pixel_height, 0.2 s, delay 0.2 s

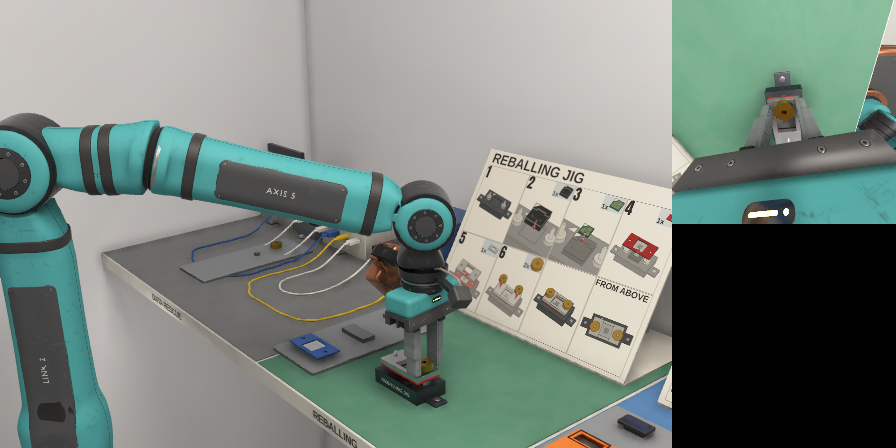R 107 576 1089, 0 100 0, -73 1 -68, 33. Camera 632, -1 31 95, 100 4 0

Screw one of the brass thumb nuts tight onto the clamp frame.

R423360056500492500489
